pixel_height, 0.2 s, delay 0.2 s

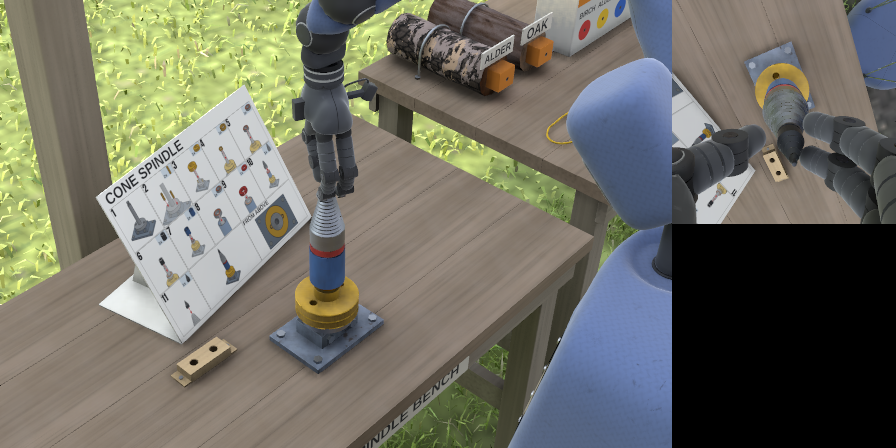R -9 965 1319, 2 100 -3, 36 -4 -93, 28, tips 0 -26 177, 15 24 178, -15 24 178. Base. Camera 1297, 0 62 78, 100 -1 0

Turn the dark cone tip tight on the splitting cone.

R323179332500415501501t500500500i500500501m500500500
